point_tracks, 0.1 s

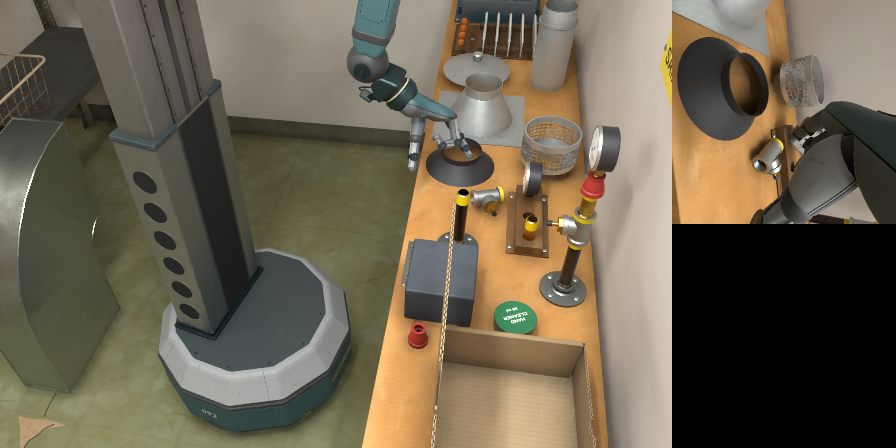R 202 -124 1225, 19 95 23, 96 -23 16, 72, tips 15 -13 123, 15 105 124, 6 44 75. Base. Camera 862, -5 -72 -70
0: (430.1, 96.3, 1.197)
1: (417.3, 163.6, 1.218)
2: (461.8, 153.5, 1.232)
3: (0.015, -0.013, 0.123)
4: (0.015, 0.105, 0.124)
5: (0.006, 0.044, 0.075)
base: (0.000, 0.000, 0.000)

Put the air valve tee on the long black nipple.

0: (431.9, 96.2, 1.193)
1: (419.1, 163.3, 1.218)
2: (462.7, 153.6, 1.229)
3: (0.015, -0.009, 0.124)
4: (0.015, 0.098, 0.125)
5: (0.006, 0.044, 0.074)
